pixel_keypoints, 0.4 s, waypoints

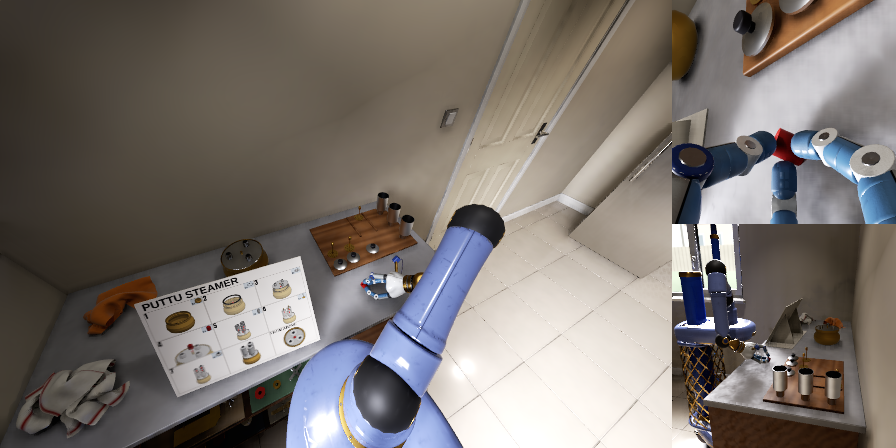R 124 232 860, -78 17 60, 49 77 42, 13, tips 0 -15 147, 13 7 147, -13 7 147. Base. Camera 786, 0 -73 -68

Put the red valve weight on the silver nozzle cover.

R562588498529581494535595503t500490500i508505500m491505500 B500500500
